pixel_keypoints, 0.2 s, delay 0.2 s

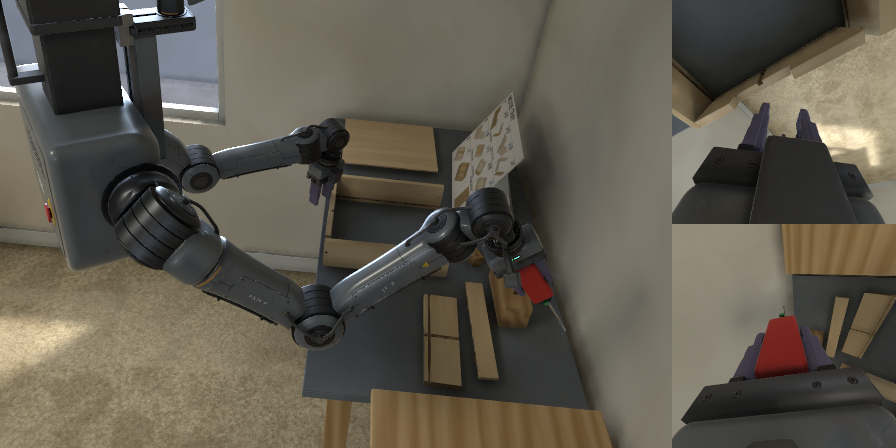R 366 105 1226, 53 59 61, -84 45 30, 46. L -44 -77 1850, -17 74 65, -68 39 -62, 40. Base. Camera 1192, 8 -79 -61

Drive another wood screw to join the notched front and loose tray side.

R672527500709572501681591498 L490407500 B465452496
